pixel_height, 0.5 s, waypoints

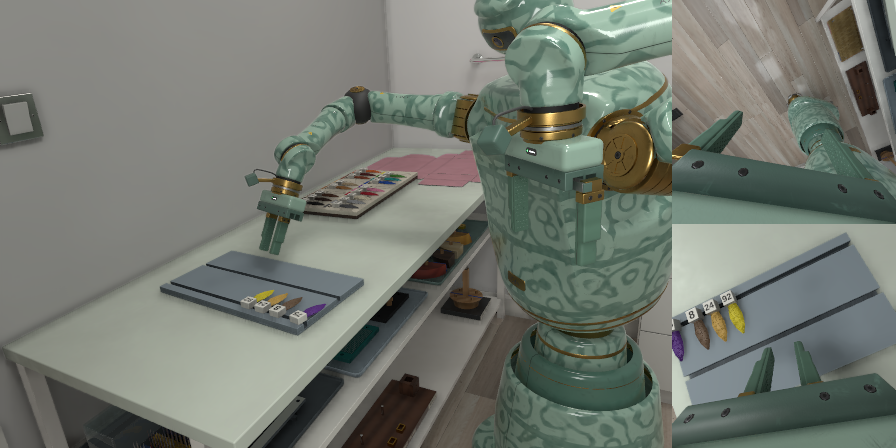R -187 413 1058, -35 88 -32, -67 0 74, 29. L 231 240 570, 4 100 1, -26 0 97, 110. Base. Camera 490, -3 33 94, 100 10 0

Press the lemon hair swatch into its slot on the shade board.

R255270077499475500500 L549235250500500500500 B500500500
